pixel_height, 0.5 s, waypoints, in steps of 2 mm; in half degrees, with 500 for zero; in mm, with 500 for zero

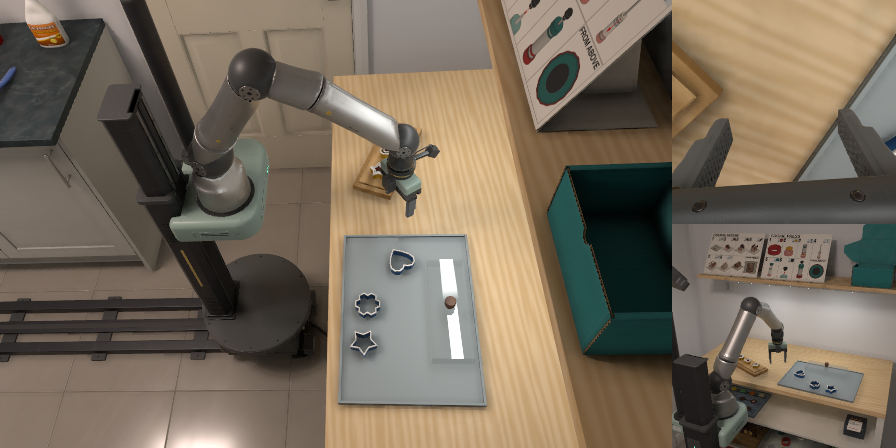R 87 1130 849, 0 100 0, 51 0 -86, 80. Camera 2087, -6 82 57, 100 7 0

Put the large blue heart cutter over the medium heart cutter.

R399247472500506500500
